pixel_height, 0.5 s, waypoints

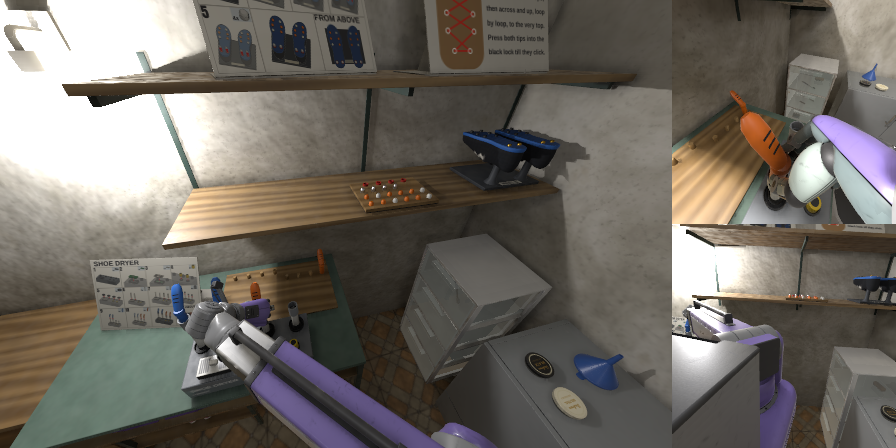R -254 673 427, -25 85 47, 95 11 30, 20, tips 14 28 122, 24 62 123, 6 63 123, -8 29 64, -17 31 57. Base. Camera 922, 0 60 80, 100 0 0

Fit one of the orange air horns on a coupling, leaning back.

R258310246515521507485t501510497i499496499m500498499r500500498l501500501
